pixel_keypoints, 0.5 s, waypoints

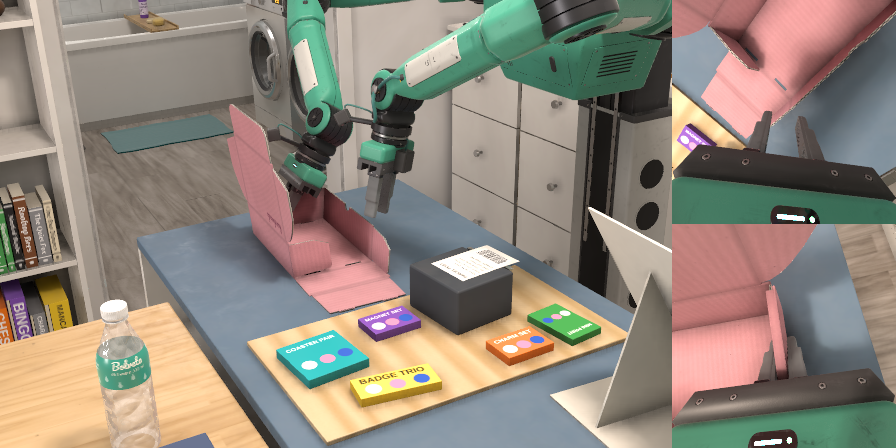R -111 -13 1704, -47 87 13, -39 -35 85, 10. L 72 -28 1506, -15 94 32, 53 -19 82, 32. Base. Camera 676, -5 -92 -39

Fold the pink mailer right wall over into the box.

R471421504446502506442496503 L574387501560482492562488508 B500500500
